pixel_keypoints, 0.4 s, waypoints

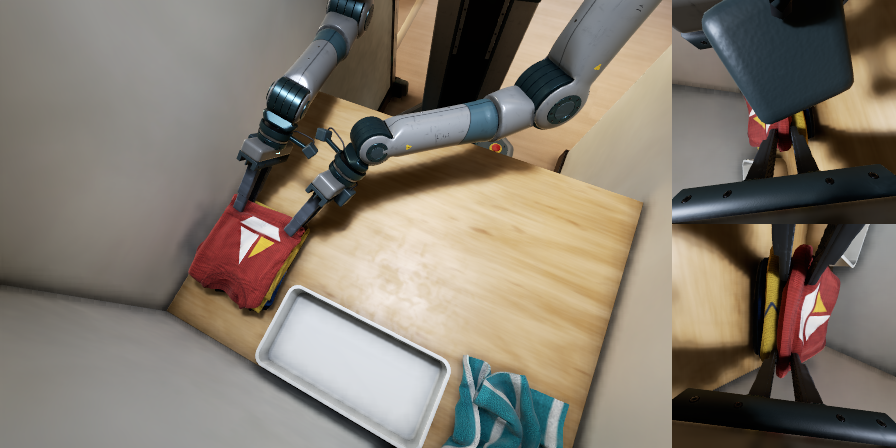R -212 -48 822, -46 76 47, -39 31 -87, 26. L -91 6 787, -61 62 49, 39 -31 87, 25. Camera 812, -12 -32 -94

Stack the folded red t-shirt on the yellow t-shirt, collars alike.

R428399494 L492445495464494499453505491
